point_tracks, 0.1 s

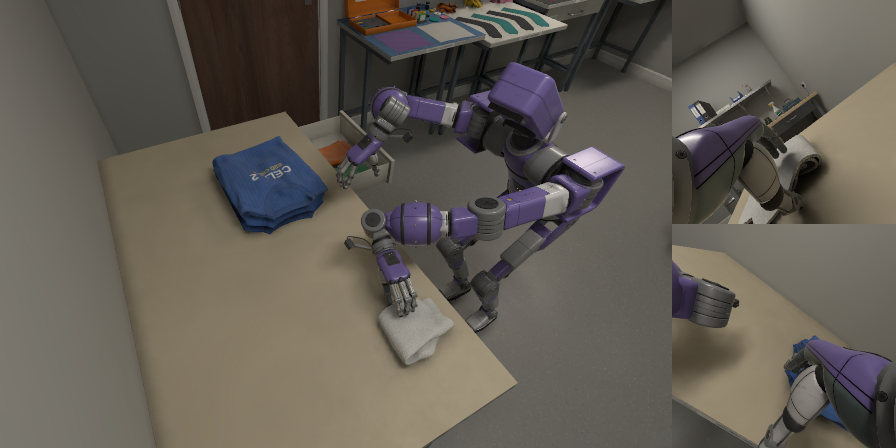R 75 -138 1181, -2 69 73, -88 34 -34, 96, tips 15 -12 123, 21 102 125, 4 106 125, -12 107 121. L 153 209 989, 17 96 23, -27 -17 95, 61, tips 15 -9 124, 21 -85 126, 4 -85 125, -13 -86 122. Base. Camera 1697, 2 -69 -73
0: (362.2, 145.4, 1.094)
1: (375.4, 172.4, 1.201)
2: (343.0, 183.7, 1.162)
3: (0.015, -0.012, 0.123)
4: (0.021, 0.102, 0.125)
5: (0.004, 0.106, 0.125)
6: (-0.012, 0.107, 0.121)
10: (387.8, 260.4, 0.962)
11: (388.0, 298.5, 1.028)
12: (401.4, 310.4, 0.951)
13: (0.015, -0.009, 0.124)
14: (0.021, -0.085, 0.126)
15: (0.004, -0.085, 0.125)
16: (-0.013, -0.086, 0.122)
base: (0.000, 0.000, 0.000)

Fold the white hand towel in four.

0: (362.1, 145.3, 1.094)
1: (375.4, 172.4, 1.201)
2: (342.9, 183.7, 1.162)
4: (0.021, 0.106, 0.124)
5: (0.004, 0.107, 0.125)
6: (-0.012, 0.106, 0.122)
10: (389.2, 262.8, 0.960)
11: (389.3, 300.9, 1.026)
12: (402.9, 313.0, 0.948)
13: (0.015, -0.008, 0.124)
16: (-0.013, -0.085, 0.122)
